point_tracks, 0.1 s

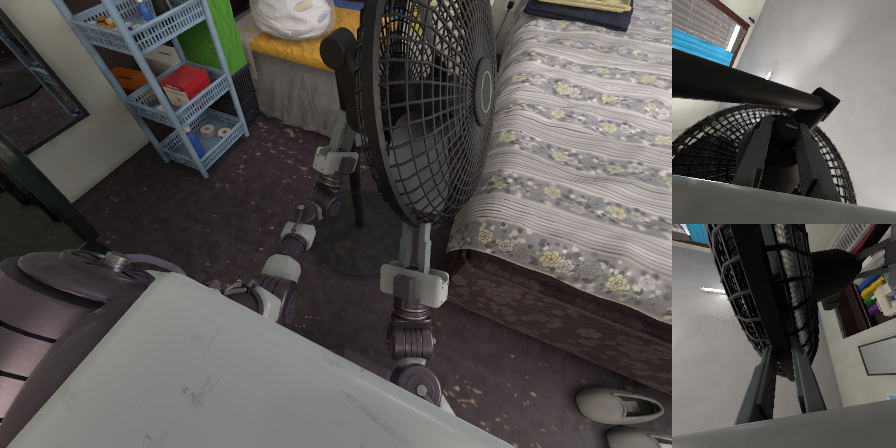R 139 -7 478, 1 -99 -17, -76 -12 63, 20. L 33 -248 617, 28 -85 -45, -64 18 -75, 29. Camera 1108, 0 -55 -84
0: (411.6, 285.0, 0.498)
1: (427.0, 220.2, 0.465)
2: (405.0, 217.7, 0.491)
10: (334.7, 162.3, 0.671)
11: (343.2, 109.9, 0.599)
12: (356.4, 112.5, 0.635)

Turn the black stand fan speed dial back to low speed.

0: (411.8, 284.9, 0.496)
1: (420.8, 219.1, 0.469)
2: (409.8, 217.9, 0.482)
10: (341.0, 160.9, 0.685)
11: (347.6, 111.2, 0.608)
12: (352.9, 110.2, 0.622)
